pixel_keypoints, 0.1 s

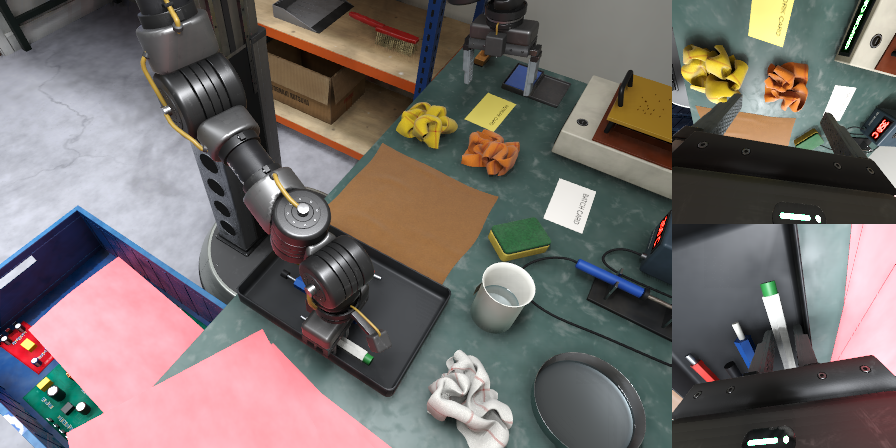R 1 189 770, 0 61 79, -56 66 -51, 26. L 319 -280 933, 14 68 72, 81 33 -48, 110. Base. Camera 741, 0 -61 -79

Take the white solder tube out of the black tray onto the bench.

R500618500506657498492686502 L666198500 B500500500
